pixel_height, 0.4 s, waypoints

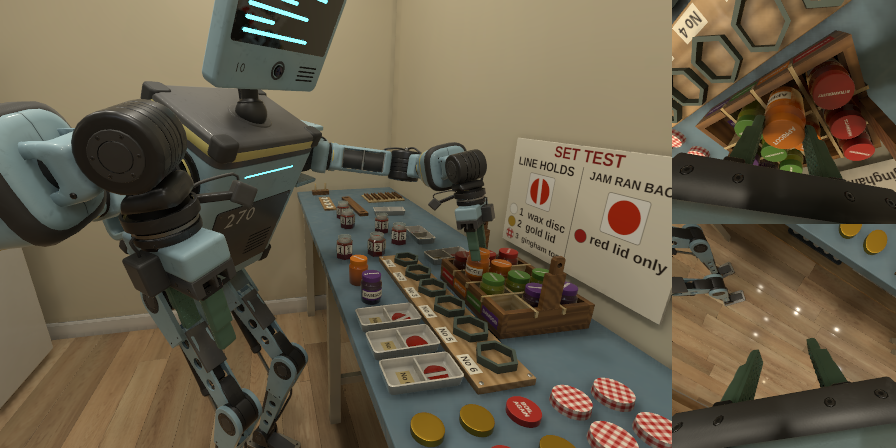R -150 236 342, 11 98 16, 81 0 -58, 55. L 341 338 781, 21 97 -14, 57 0 82, 46. Base. Camera 460, 0 32 95, 100 1 0

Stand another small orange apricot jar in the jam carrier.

R205323225500501500500 L476265086501500500490 B500500500
